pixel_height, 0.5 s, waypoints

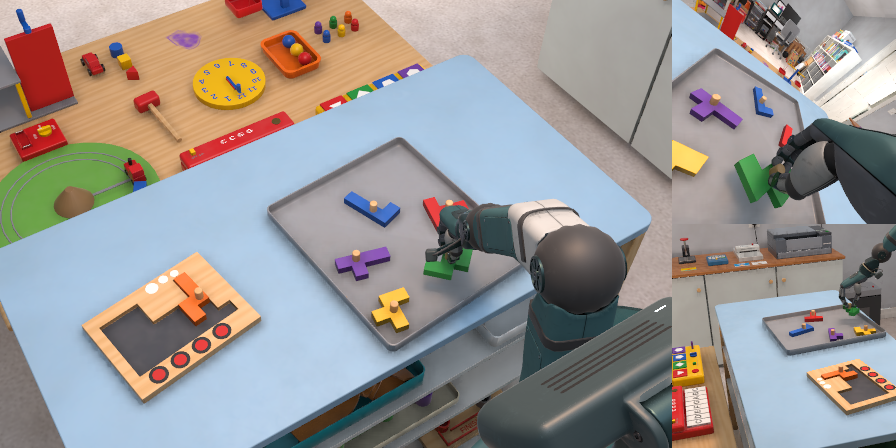R 205 1192 936, 2 100 2, -15 -2 99, 7, tips 15 35 124, 24 58 125, 7 56 125. Base. Camera 1277, 0 77 64, 100 0 0

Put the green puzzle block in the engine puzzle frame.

R345269093499457503493t501509497i499494498m500497499 B500500500
